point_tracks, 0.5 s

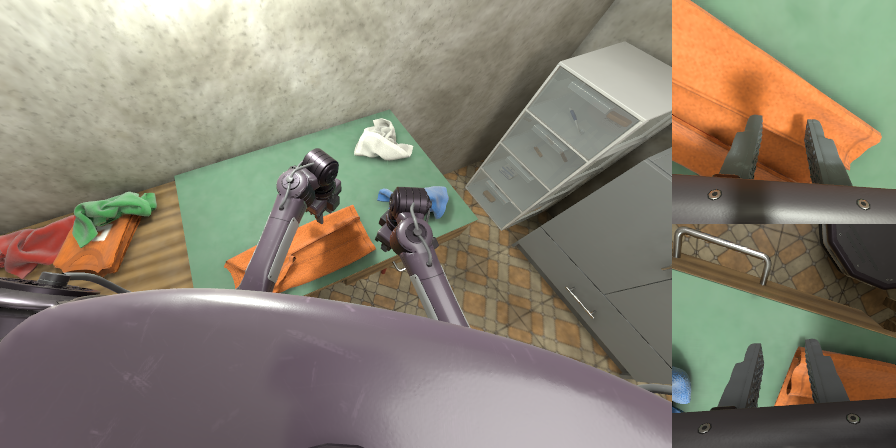R 152 53 711, -1 46 89, -69 64 -34, 34. L -34 -28 748, 0 48 88, 57 -72 39, 34. Base. Head 10 62. Camera 729, 0 -47 -88
0: (398.3, 221.9, 0.604)
1: (394.4, 235.4, 0.720)
2: (382.7, 248.0, 0.702)
10: (321.3, 189.7, 0.643)
11: (328.7, 207.2, 0.759)
12: (318.0, 220.1, 0.738)
base: (0.000, 0.000, 0.000)
head: (0.173, 1.081)

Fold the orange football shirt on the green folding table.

0: (386.0, 222.2, 0.613)
1: (385.1, 236.0, 0.728)
2: (370.5, 245.6, 0.714)
10: (335.8, 180.8, 0.669)
11: (343.1, 201.3, 0.781)
12: (329.3, 210.4, 0.765)
